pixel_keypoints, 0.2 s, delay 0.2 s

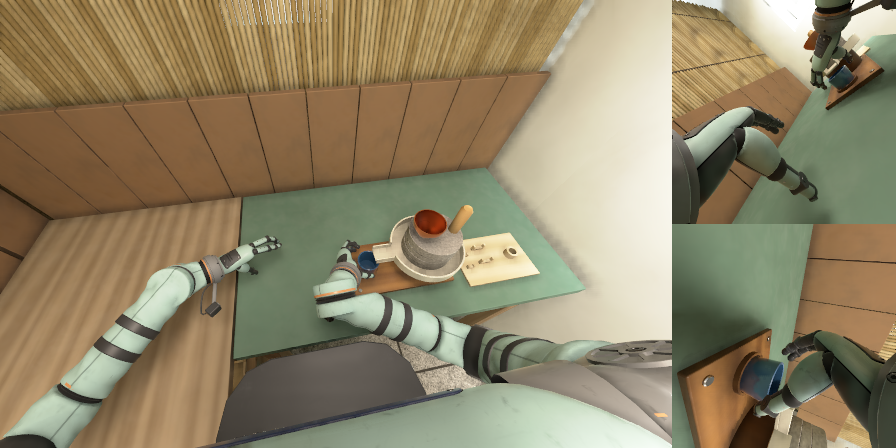R 68 97 618, 67 14 73, -43 -73 54, 73, tips 13 -3 105, 18 82 105, 4 82 105. L -182 89 619, 43 19 88, -63 76 15, 81, tips 13 10 103, 18 -89 104, 3 -89 105. Base. Camera 616, 1 -59 -80

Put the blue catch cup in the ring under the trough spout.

R479544416525574421506524435t500493499i500507499m500508500 L391545500418571500441528500t500500500 B500500500
